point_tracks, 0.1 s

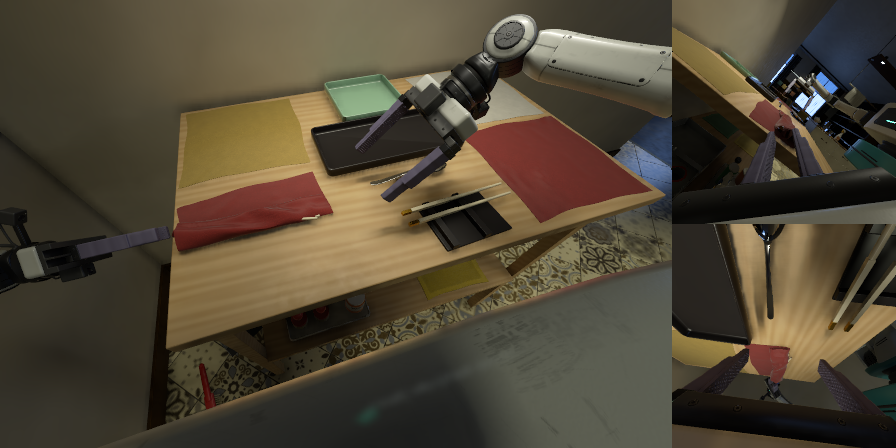R 75 -105 492, -68 58 46, 29 78 -55, 126. L -336 20 484, 96 -24 17, 19 6 -98, 31. Base. Head -17 54. Camera 423, 0 -58 -81
0: (427.4, 120.0, 0.437)
1: (361.1, 144.4, 0.532)
2: (390.2, 195.5, 0.451)
10: (83.6, 250.1, 0.463)
11: (148.6, 235.1, 0.459)
12: (161.9, 232.4, 0.509)
base: (0.000, 0.000, 0.000)
head: (-0.300, 0.949)

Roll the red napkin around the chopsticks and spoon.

0: (427.3, 120.0, 0.437)
1: (361.1, 144.4, 0.532)
2: (390.2, 195.5, 0.451)
10: (84.3, 250.6, 0.464)
11: (151.5, 241.3, 0.463)
12: (159.9, 227.2, 0.506)
